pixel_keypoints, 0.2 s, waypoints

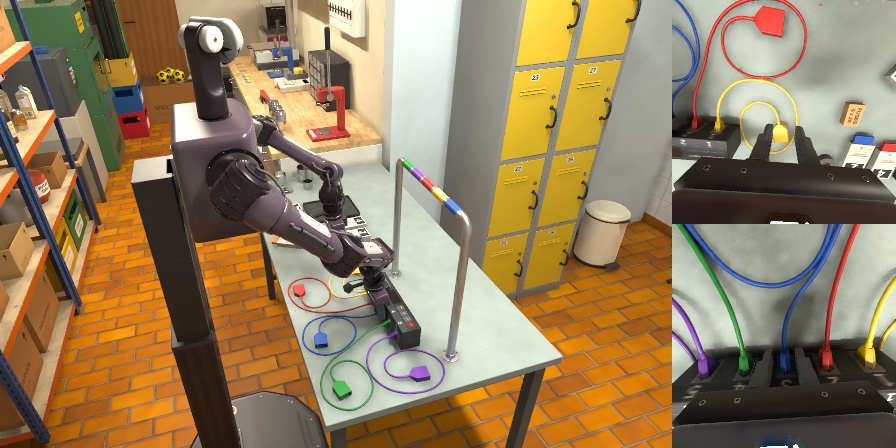R 145 295 1557, 17 81 56, -31 -49 81, 30. L 3 75 1701, 10 83 54, -30 -50 81, 30. Base. Camera 1873, -3 -85 -53

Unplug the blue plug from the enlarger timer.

R538591500543634508541627492 L496488500498524500502535500 B500500500
